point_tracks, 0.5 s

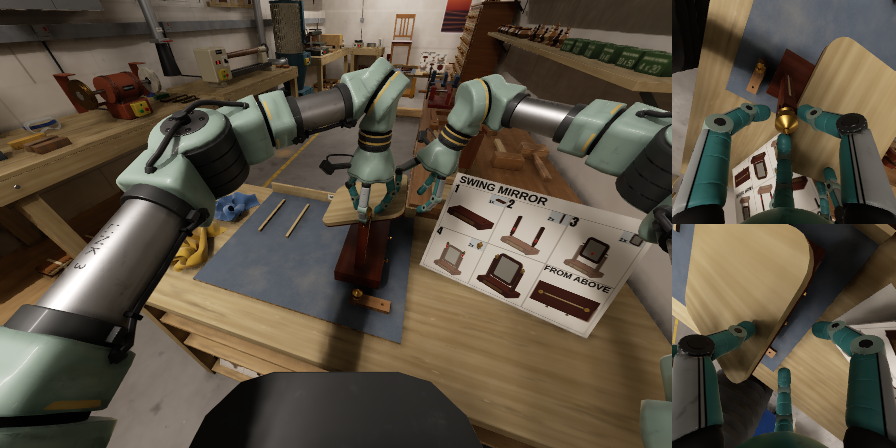R 199 -74 607, -30 66 69, 92 40 1, 73, tips 0 -45 147, 38 22 146, -39 23 146. L 70 -32 534, 0 75 66, -67 -49 56, 37, tips 0 26 147, 23 -13 146, -23 -13 146. Base. Head 0 41. Camera 602, 0 -75 -66
0: (440.6, 154.2, 0.524)
1: (395.8, 186.9, 0.606)
2: (428.8, 201.4, 0.608)
3: (0.000, -0.045, 0.147)
4: (0.038, 0.022, 0.146)
5: (-0.039, 0.023, 0.146)
10: (371.2, 159.5, 0.455)
11: (356.7, 203.2, 0.550)
12: (375.2, 214.6, 0.519)
13: (0.000, 0.026, 0.147)
14: (0.023, -0.013, 0.146)
15: (-0.023, -0.013, 0.146)
base: (0.000, 0.000, 0.000)
head: (-0.001, 0.719)

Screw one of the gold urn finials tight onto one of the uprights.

0: (440.5, 154.2, 0.524)
1: (395.7, 186.9, 0.607)
2: (428.8, 201.4, 0.608)
3: (0.000, -0.044, 0.147)
4: (0.039, 0.022, 0.146)
10: (371.1, 159.8, 0.456)
11: (358.8, 204.3, 0.548)
12: (372.5, 213.8, 0.522)
13: (0.000, 0.018, 0.146)
14: (0.018, -0.011, 0.146)
15: (-0.018, -0.010, 0.146)
